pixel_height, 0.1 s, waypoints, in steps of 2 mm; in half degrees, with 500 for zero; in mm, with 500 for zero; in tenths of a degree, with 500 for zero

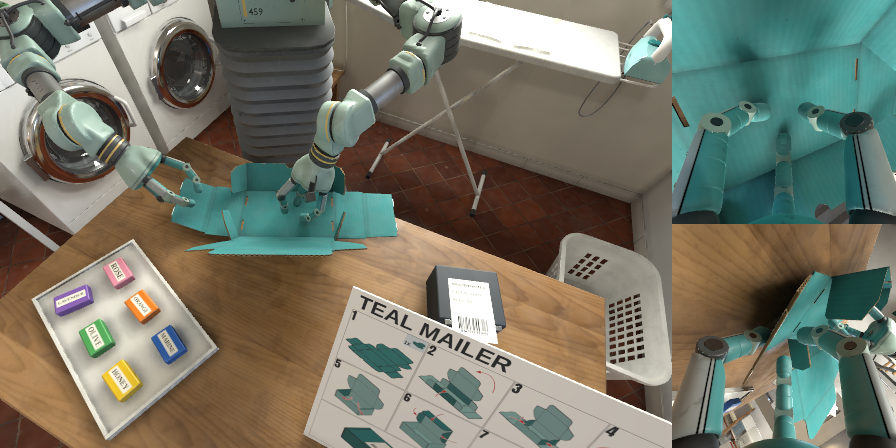R -300 592 489, 72 68 -13, 68 -73 -3, 32, tips 0 -25 147, 21 12 147, -20 12 147. L -65 623 489, -39 91 -16, -83 -42 -36, 34, tips 0 25 147, 21 -12 146, -22 -13 146. Base. Camera 1466, 4 81 58, 100 -5 0

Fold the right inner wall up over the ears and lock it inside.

R190199430493485504499t500501500i500500500m500500500 L295210416500500500503t500500500i500496501m499494502 B500500500
